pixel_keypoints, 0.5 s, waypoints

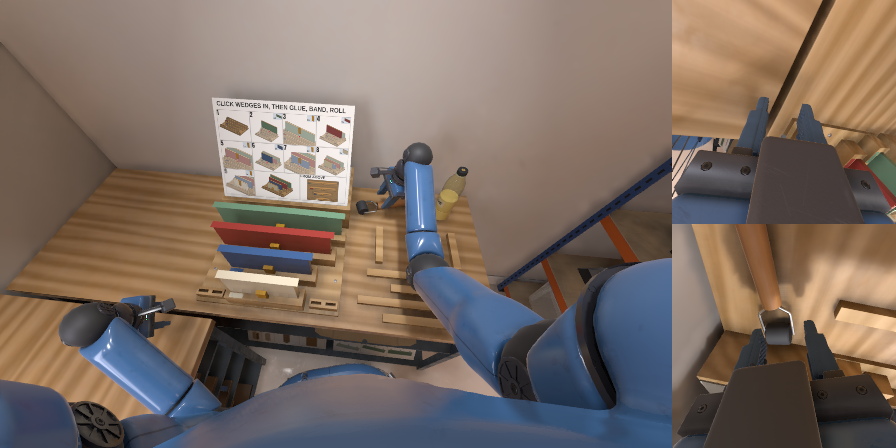R 168 -88 877, -25 43 87, 19 90 -39, 46. L -465 244 673, -6 27 96, -15 -95 26, 36. Base. Camera 741, 0 -58 -81

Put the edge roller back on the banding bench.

R563435438544449449549476454 L295640500 B500500500
